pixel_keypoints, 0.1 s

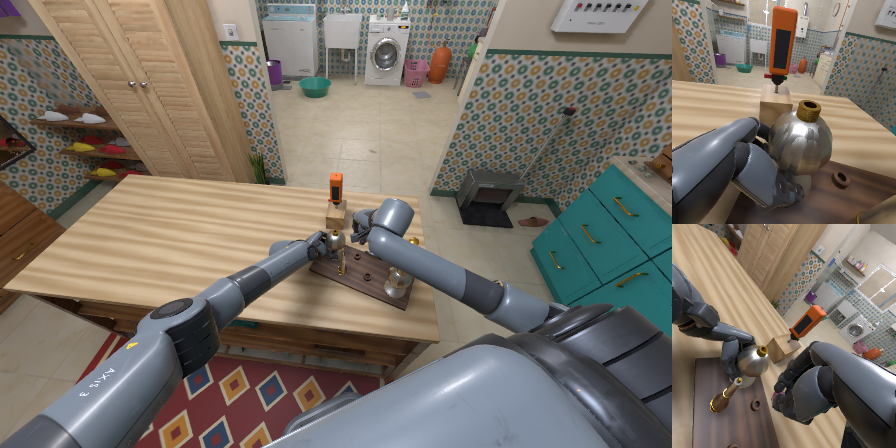R 77 43 728, 0 66 75, -31 -72 62, 0, tips 18 37 123, 24 55 124, 6 51 125, -13 40 60. L -9 94 860, 69 48 55, 7 70 -71, 24, tips 21 -19 124, 26 -74 125, 6 -44 69, -13 -42 61. Base. Camera 738, 0 -66 -75

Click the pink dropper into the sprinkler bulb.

R527465454524513459521507458t500510497i500495498m500495497r500501498 L472519510496546516495537504t497491498i500507499m500500500r500500499 B500500500
